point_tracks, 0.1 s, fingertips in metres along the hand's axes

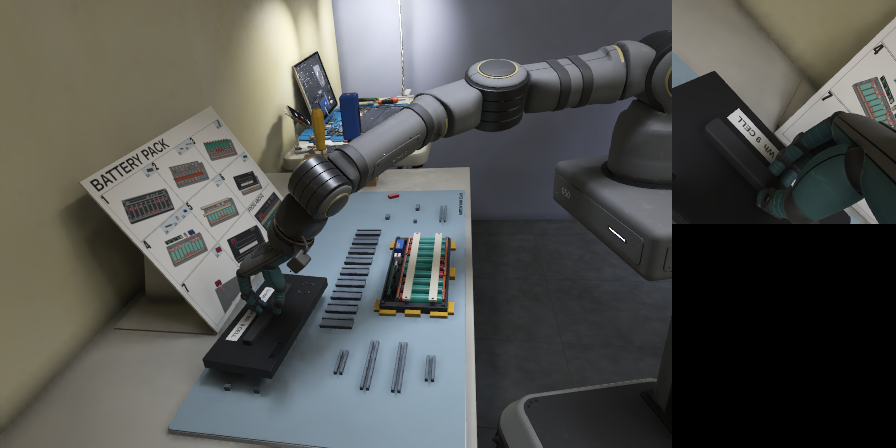R -102 123 729, 12 89 44, -95 -3 32, 12, tips 13 26 104, 17 51 105, 3 51 105. Base. Camera 481, -12 -89 -45
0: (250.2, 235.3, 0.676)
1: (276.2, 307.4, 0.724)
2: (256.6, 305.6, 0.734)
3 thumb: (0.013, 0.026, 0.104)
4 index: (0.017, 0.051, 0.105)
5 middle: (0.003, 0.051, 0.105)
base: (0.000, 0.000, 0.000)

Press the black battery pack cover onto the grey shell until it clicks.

0: (267.8, 220.4, 0.680)
1: (287.6, 293.9, 0.728)
2: (277.4, 290.6, 0.739)
3 thumb: (0.014, 0.033, 0.102)
4 index: (0.017, 0.045, 0.103)
5 middle: (0.003, 0.048, 0.104)
